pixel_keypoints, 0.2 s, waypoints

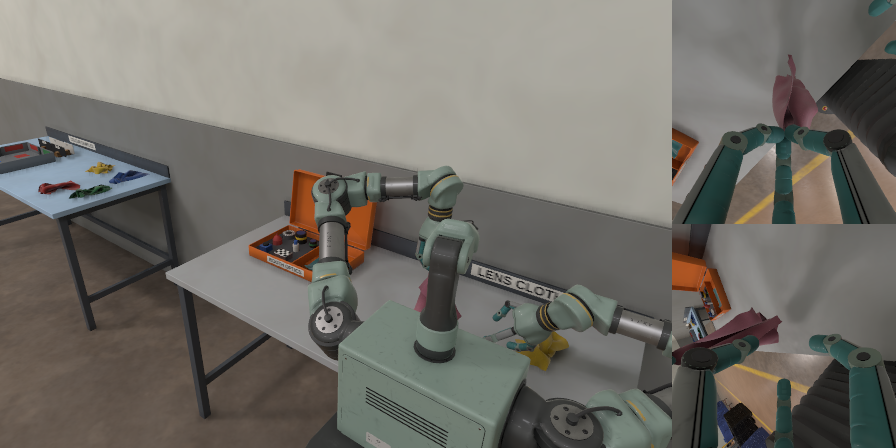R 404 272 1113, -39 42 82, -10 86 -49, 65, tips 0 -40 147, 36 20 147, -35 20 147. L 262 117 1205, -1 90 43, 53 37 -76, 0, tips 0 10 144, 6 -5 143, -5 -3 142. Base. Camera 966, 1 -90 -43

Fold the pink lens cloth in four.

R703654502663640499664687509t500499500i500500500m500500500 L606503500602565500599560501t500489494i488508491m512507492 B500500500
